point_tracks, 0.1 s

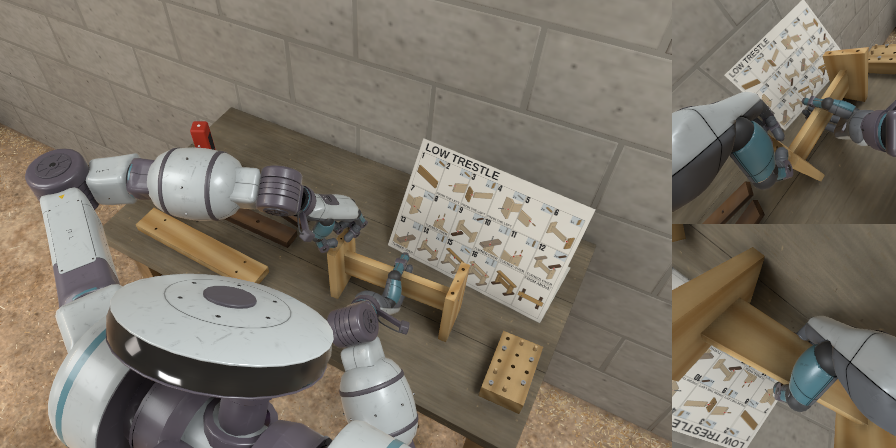R 162 97 1373, 43 -80 42, 11 51 85, 24, tips 21 29 149, 30 81 151, 6 67 151. L 8 43 1315, 4 64 76, -84 43 -32, 5, tips 23 -41 131, 27 -78 135, 9 -55 92. Base. Camera 1222, -4 -64 -77
0: (383.4, 307.6, 1.323)
1: (403.4, 259.7, 1.354)
2: (403.6, 268.2, 1.392)
3: (0.021, 0.029, 0.149)
4: (0.030, 0.081, 0.151)
5: (0.006, 0.067, 0.151)
10: (336.7, 206.6, 1.223)
11: (334.1, 244.3, 1.311)
12: (343.4, 239.4, 1.319)
13: (0.023, -0.041, 0.131)
14: (0.027, -0.078, 0.135)
15: (0.009, -0.055, 0.092)
base: (0.000, 0.000, 0.000)

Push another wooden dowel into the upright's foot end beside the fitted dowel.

0: (383.5, 307.0, 1.323)
1: (403.5, 260.7, 1.362)
2: (403.7, 266.3, 1.386)
3: (0.024, 0.072, 0.135)
4: (0.030, 0.066, 0.148)
5: (0.006, 0.058, 0.148)
10: (337.7, 213.4, 1.241)
11: (334.0, 250.6, 1.328)
12: (345.6, 244.3, 1.339)
13: (0.028, -0.034, 0.141)
14: (0.026, -0.078, 0.135)
